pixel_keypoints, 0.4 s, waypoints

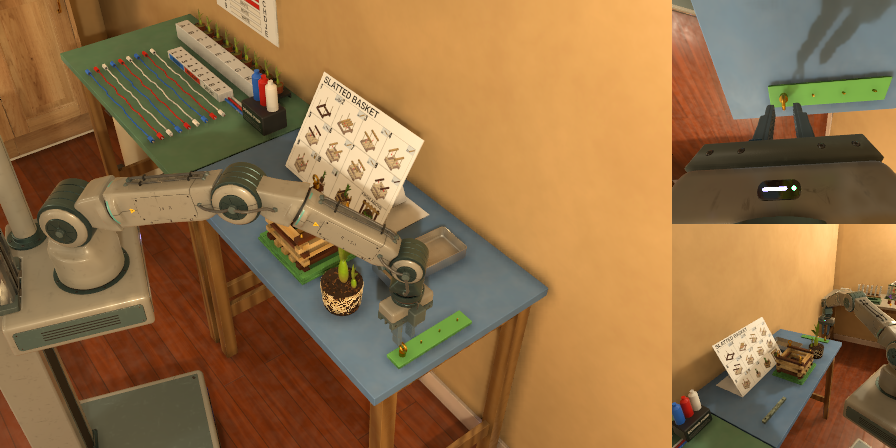R 146 239 1565, 1 75 66, 81 -40 44, 26. Base. Camera 1298, -2 -75 -66

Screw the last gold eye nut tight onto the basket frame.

R568626517557688516573673516 B500500500
